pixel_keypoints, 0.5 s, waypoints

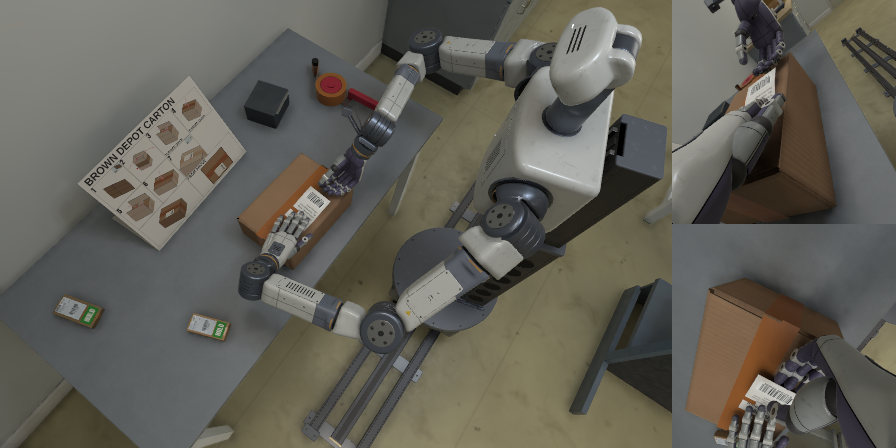R -34 -115 1214, -77 63 3, 17 16 97, 21, tips 15 29 125, 21 64 125, 4 66 126, -12 65 122, -27 66 109. L -129 76 1219, 6 16 99, -39 91 -13, 30, tips 56 -104 74, 27 -144 97, 5 -154 101, -18 -145 98, -40 -123 85. Base. Camera 1227, 3 -40 -92

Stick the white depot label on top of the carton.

R529388496492419496496428503t500500500i500500500m500502500r500500500l500500500 L448532508452550507457534507t500500500i501503504m499515515r501503503l500500500
